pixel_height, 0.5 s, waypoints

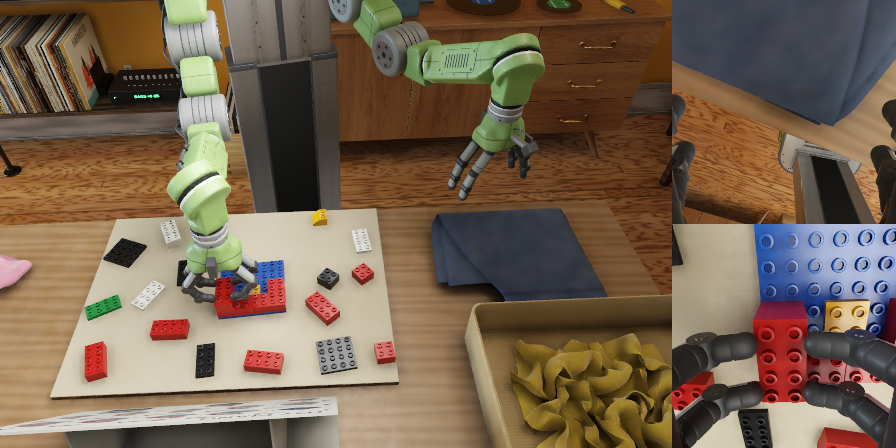R -227 775 599, -1 100 -3, 99 2 10, 26, tips 18 -23 129, 18 20 128, -18 20 129, -18 -22 129. L 290 681 806, -1 100 0, -90 -1 -43, 126, tips 18 74 147, 18 -74 147, -18 -74 147, -18 74 147. Base. Camera 824, -2 71 71, 100 2 0

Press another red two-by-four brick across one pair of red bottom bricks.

R224293047502500500497t500500500i500499500m500499500r500500500 L488178143500500499500 B500500500
